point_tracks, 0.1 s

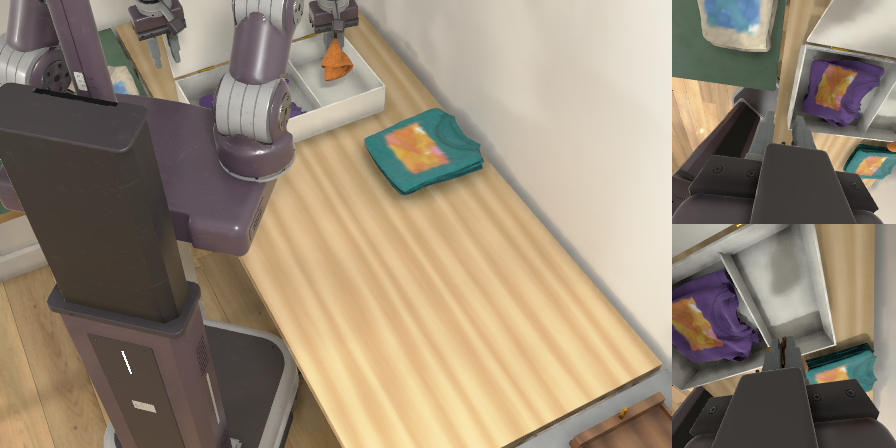R -4 -375 1800, 1 63 78, 96 -23 18, 9. L -339 -334 1660, 1 62 78, 91 -34 25, 28. Base. Camera 1313, 0 -63 -78
0: (332.4, 3.5, 1.707)
1: (326.5, 51.1, 1.798)
2: (339.3, 48.5, 1.803)
10: (154.1, 6.5, 1.566)
11: (176.6, 52.6, 1.666)
12: (153.6, 59.5, 1.654)
base: (0.000, 0.000, 0.000)

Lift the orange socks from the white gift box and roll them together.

0: (332.4, 3.5, 1.708)
1: (327.5, 50.9, 1.798)
2: (338.3, 48.8, 1.803)
10: (158.2, 6.7, 1.565)
11: (179.9, 52.8, 1.665)
12: (157.8, 59.9, 1.652)
